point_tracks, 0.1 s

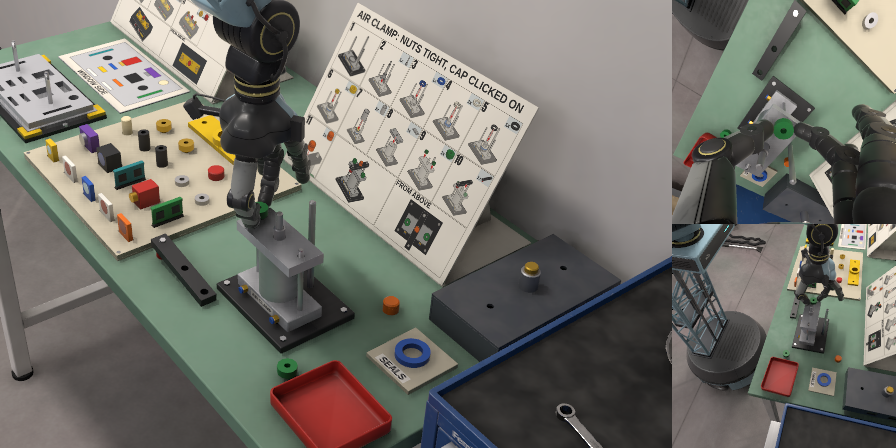R -109 -29 1423, -4 80 60, 33 -55 77, 26, tips 0 -26 175, 30 96 176, 0 23 177, -30 98 175. Base. Camera 981, 4 -80 -60
0: (256.6, 129.4, 1.351)
1: (251.1, 211.4, 1.405)
2: (263.6, 193.9, 1.440)
3: (0.000, -0.026, 0.175)
4: (0.030, 0.096, 0.176)
5: (0.000, 0.023, 0.177)
6: (-0.030, 0.098, 0.175)
base: (0.000, 0.000, 0.000)

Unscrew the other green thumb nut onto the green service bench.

0: (256.3, 129.5, 1.351)
1: (245.4, 208.7, 1.410)
2: (268.8, 196.7, 1.435)
3: (0.000, -0.024, 0.174)
5: (0.000, 0.022, 0.177)
6: (-0.030, 0.097, 0.175)
